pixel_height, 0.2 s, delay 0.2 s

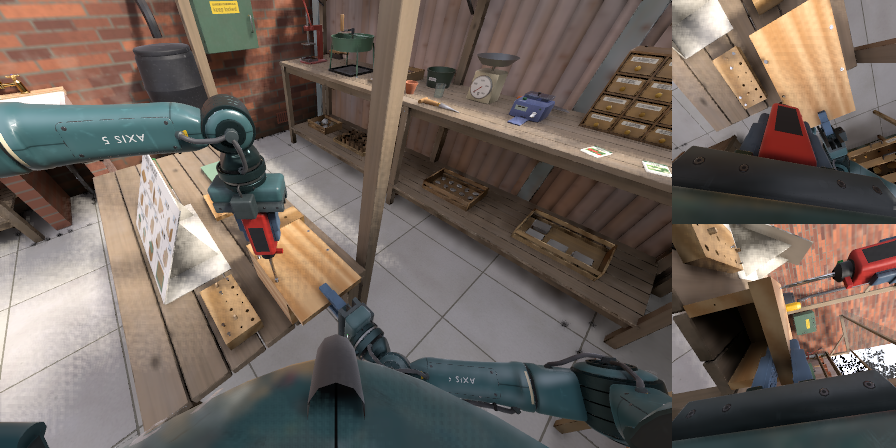R -24 504 294, -63 0 78, 0 -100 0, 18. L -141 336 322, 1 100 0, 100 -1 1, 42. Base. Head 0 44. Camera 633, 0 69 72, 100 0 0

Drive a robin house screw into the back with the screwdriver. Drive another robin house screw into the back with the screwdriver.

R325291129499500499482 L263239281499502500490 B500500500
